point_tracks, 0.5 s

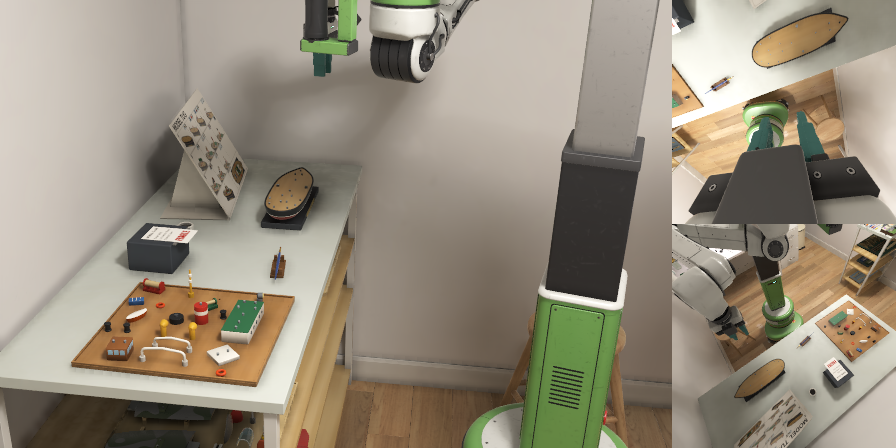R -34 -389 2033, -1 92 39, 30 -37 88, 37. Base. Camera 1692, 2 -92 -39
0: (321.8, 20.1, 1.986)
1: (318.1, 70.9, 2.008)
2: (325.2, 66.4, 2.058)
base: (0.000, 0.000, 0.000)

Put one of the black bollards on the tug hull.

0: (282.1, 48.8, 1.948)
1: (280.0, 99.8, 1.975)
2: (285.3, 95.5, 2.015)
